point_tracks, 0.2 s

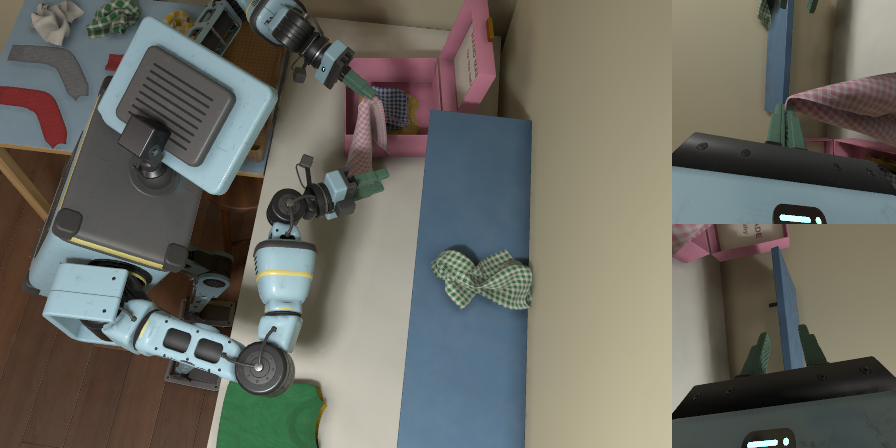R 89 -88 1450, 90 -29 33, 15 -49 -86, 40. L 70 -277 1506, 77 64 2, -23 25 94, 2. Base. Camera 2399, -1 -44 -90
0: (325.7, 196.4, 1.411)
1: (375.7, 187.8, 1.476)
2: (381.6, 171.9, 1.424)
10: (324.4, 56.8, 1.504)
11: (366.6, 95.0, 1.516)
12: (369.4, 90.7, 1.496)
base: (0.000, 0.000, 0.000)

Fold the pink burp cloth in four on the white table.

10: (324.3, 56.9, 1.504)
11: (366.6, 95.0, 1.515)
12: (369.2, 91.0, 1.497)
